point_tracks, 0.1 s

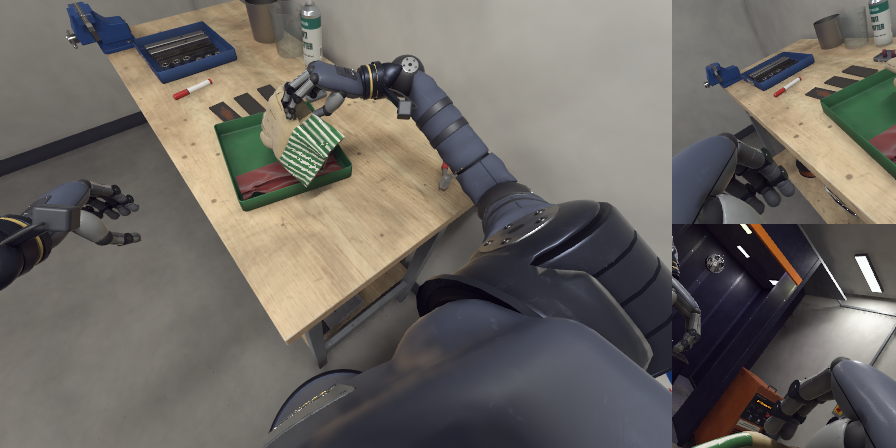R -78 -213 553, -75 48 45, -63 -34 -69, 19, tips 9 25 123, 24 58 125, 9 61 125, -10 43 56, -22 41 51. L -326 -4 450, 20 25 95, 36 88 -31, 36, tips 15 -21 124, 21 -73 126, 4 -73 125, -13 -73 122, -28 -75 109. Camera 527, 0 -57 -82
0: (341.9, 68.7, 0.498)
1: (302.0, 119.4, 0.566)
2: (287.0, 107.0, 0.539)
3: (0.009, 0.025, 0.123)
4: (0.024, 0.058, 0.125)
5: (0.009, 0.061, 0.125)
6: (-0.010, 0.043, 0.056)
7: (-0.022, 0.041, 0.051)
10: (38.5, 194.3, 0.336)
11: (130.9, 236.7, 0.441)
12: (125.9, 205.4, 0.458)
13: (0.015, -0.021, 0.124)
14: (0.021, -0.073, 0.126)
15: (0.004, -0.073, 0.125)
16: (-0.013, -0.073, 0.122)
17: (-0.028, -0.075, 0.109)

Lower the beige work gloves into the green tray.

0: (320.9, 63.1, 0.514)
1: (281.9, 111.9, 0.575)
2: (272.3, 104.4, 0.557)
3: (0.020, 0.062, 0.108)
4: (0.021, 0.041, 0.118)
5: (0.005, 0.039, 0.113)
6: (-0.010, 0.043, 0.057)
7: (-0.021, 0.041, 0.052)
10: (38.1, 194.4, 0.336)
11: (130.7, 236.8, 0.441)
12: (125.8, 205.5, 0.458)
